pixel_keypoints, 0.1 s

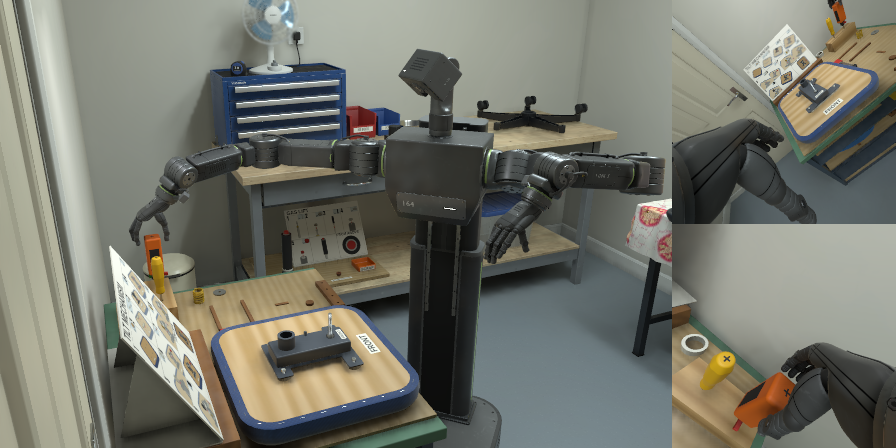R -503 42 1720, 1 93 37, -93 14 -33, 63, tips 12 2 105, 17 77 105, 3 77 105, -10 77 102, -23 78 91. L 371 61 1364, 2 93 37, 92 -16 35, 81, tips 13 10 103, 18 -89 104, 3 -90 105, -11 -90 102, -24 -88 86. Base. Camera 890, -1 -93 -36

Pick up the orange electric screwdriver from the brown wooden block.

R313476507332534506304540508t500500500i500499500m500499500r500500500l500500500 L673463500688535500649546500 B500500500
